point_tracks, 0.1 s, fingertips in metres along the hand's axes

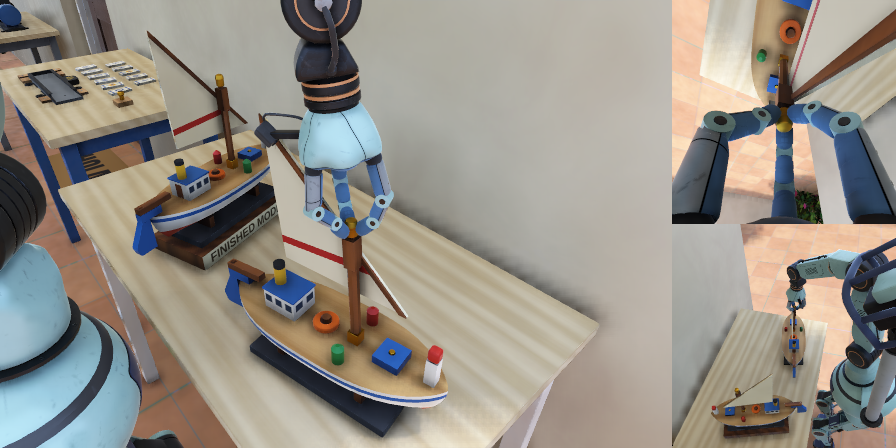R 17 0 563, 13 84 52, 77 -42 48, 10, tips 0 -12 144, 11 6 144, -12 7 145. Base. Camera 614, -1 -82 -57
0: (336.1, 129.4, 0.501)
1: (339.7, 228.3, 0.556)
2: (358.2, 218.2, 0.570)
3 thumb: (0.000, -0.012, 0.144)
4 index: (0.011, 0.006, 0.144)
5 middle: (-0.012, 0.007, 0.145)
base: (0.000, 0.000, 0.000)

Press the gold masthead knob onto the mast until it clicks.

0: (336.1, 129.4, 0.501)
1: (342.8, 226.6, 0.558)
2: (355.3, 219.8, 0.568)
3 thumb: (0.000, -0.011, 0.144)
4 index: (0.010, 0.006, 0.144)
5 middle: (-0.011, 0.007, 0.145)
